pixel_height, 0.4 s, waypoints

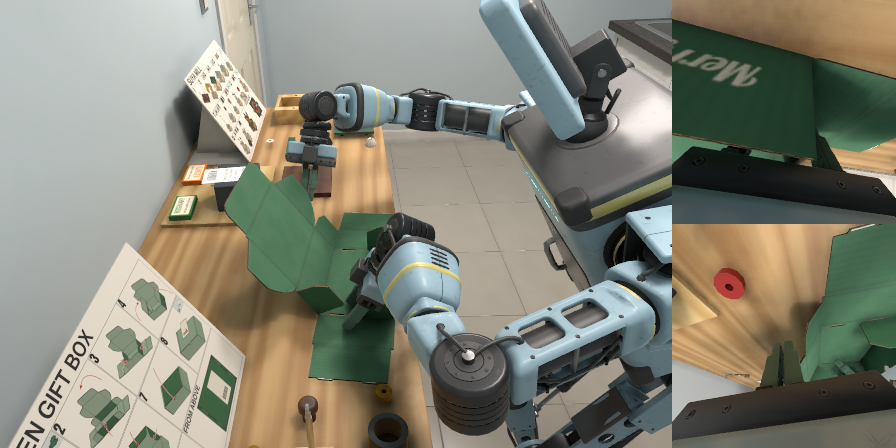R -92 633 1070, -15 86 -49, 99 9 -14, 4. L 1 711 760, -49 87 6, -13 0 -99, 59. Base. Camera 729, -2 56 83, 100 4 0

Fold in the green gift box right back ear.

R315218038502503512503 L348319000499499499501 B500500500
